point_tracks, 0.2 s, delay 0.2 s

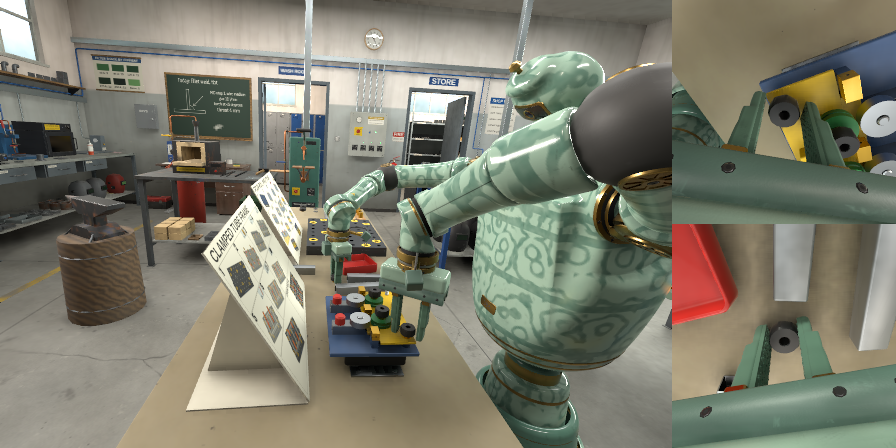R 0 161 936, -5 96 27, 33 27 -91, 26. L 131 190 559, -5 97 26, -87 -17 47, 35. Base. Camera 1264, 5 -96 -27
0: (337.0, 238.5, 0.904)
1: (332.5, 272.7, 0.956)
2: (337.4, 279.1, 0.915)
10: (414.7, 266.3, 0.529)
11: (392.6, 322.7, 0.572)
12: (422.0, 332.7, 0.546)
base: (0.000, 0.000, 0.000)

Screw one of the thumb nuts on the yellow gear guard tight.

0: (337.1, 238.6, 0.904)
1: (333.8, 274.6, 0.945)
2: (336.0, 277.4, 0.927)
10: (414.6, 266.0, 0.529)
11: (401.6, 324.2, 0.568)
12: (412.6, 330.4, 0.551)
